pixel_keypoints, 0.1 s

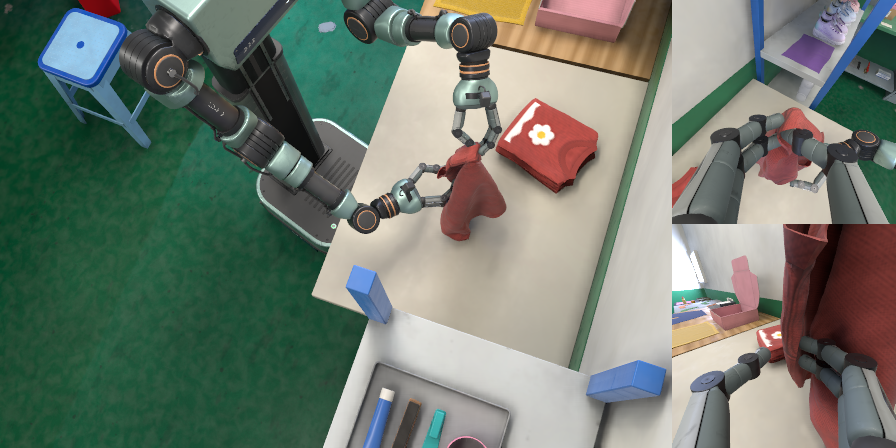R 275 -115 1590, 89 -43 13, 45 83 -33, 30, tips 0 -23 145, 12 24 146, -12 24 146. L 297 -161 1355, 11 92 38, -99 12 2, 0, tips 0 4 142, 12 -8 145, -12 -6 144. Base. Camera 1695, -16 -29 -94

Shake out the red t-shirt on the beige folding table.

R567460500603415501616443499t500500501i500501501m500501501 L637300500632386500645384500t500484491i500516493m500513494
